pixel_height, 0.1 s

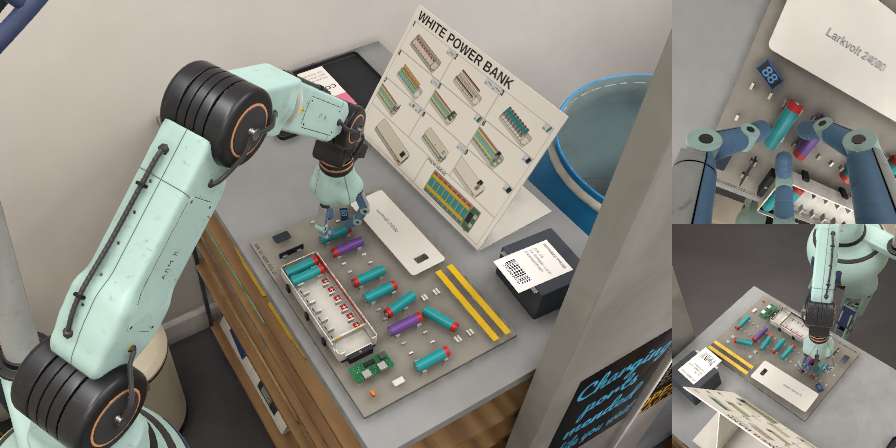R -1 1010 909, -1 100 2, 50 2 -87, 31, tips 0 -24 145, 20 11 145, -20 11 145. Base. Camera 1062, 0 74 67, 100 0 0

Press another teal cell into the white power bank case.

R336222052498500499505t500497501i503502502m497502502 B500500500
